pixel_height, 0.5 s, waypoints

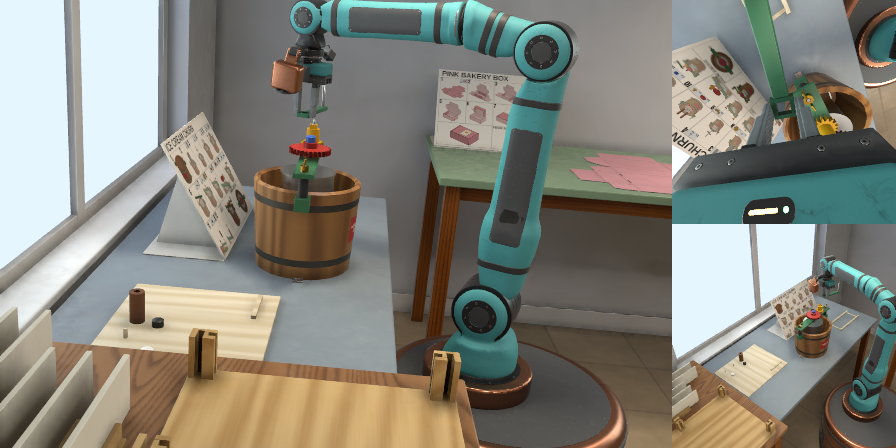R -50 319 1832, 0 100 1, 93 1 -37, 30. Base. Camera 645, 2 31 95, 100 -8 0

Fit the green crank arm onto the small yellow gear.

R302105358499463499470
